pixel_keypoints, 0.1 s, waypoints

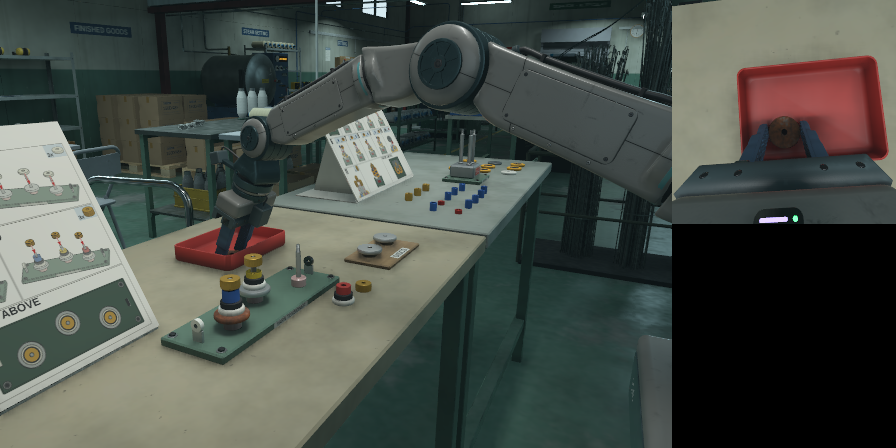R -190 47 956, -35 84 42, 47 -23 85, 45. Base. Camera 326, 0 -96 -27

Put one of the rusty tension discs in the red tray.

R413453500381547495408530505 B500500500
